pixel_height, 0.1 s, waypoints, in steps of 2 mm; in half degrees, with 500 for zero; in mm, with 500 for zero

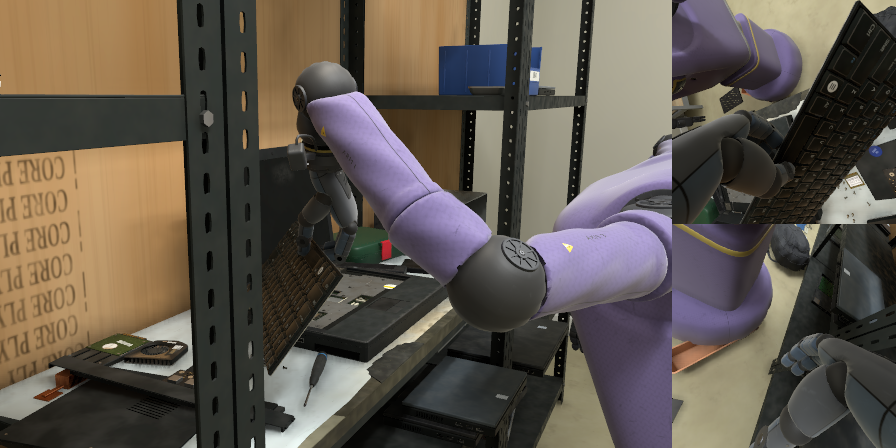R 603 551 1419, 27 93 27, -68 38 -63, 83, tips 17 -11 104, 26 92 107, 7 92 107. L -40 192 790, -60 75 29, -80 -58 -15, 0, tips 18 -42 102, 26 -56 105, 7 -56 105. Camera 1100, 0 20 98, 100 0 0

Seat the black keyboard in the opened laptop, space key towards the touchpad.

R589332274500500499500t500500500 L322241454499525502500t501482491i500518492m500509497
